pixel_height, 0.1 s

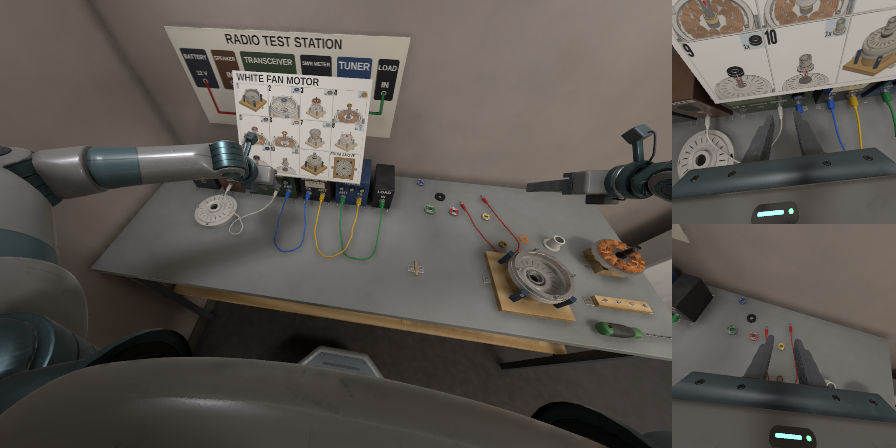R 554 432 437, -2 75 66, 100 0 3, 37. L -226 545 557, 8 84 53, 99 0 -14, 37. Base. Camera 662, 0 81 59, 100 0 0

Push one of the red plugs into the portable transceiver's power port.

R540186230 L271177180500498500500 B500500500
